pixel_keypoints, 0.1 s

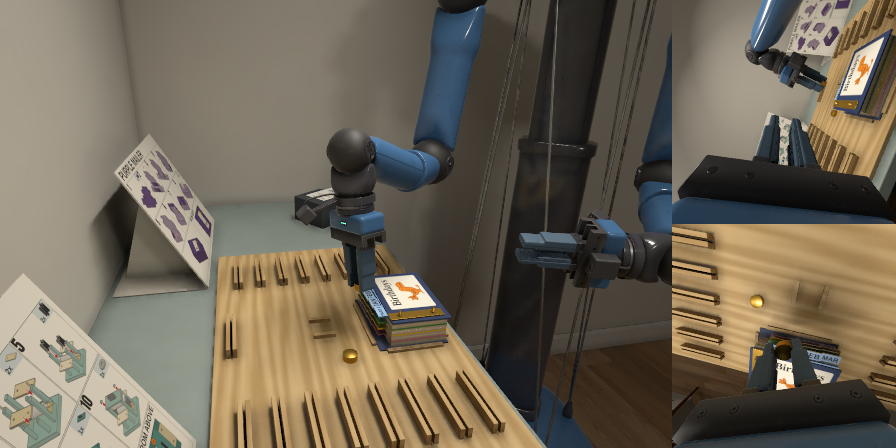R 44 98 796, 9 97 23, -54 -15 83, 24. L 289 37 694, -100 -7 6, -4 88 47, 16. Base. Camera 489, 1 -93 -36

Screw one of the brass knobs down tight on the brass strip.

R549491474553594501544588473 L770544500 B500500500
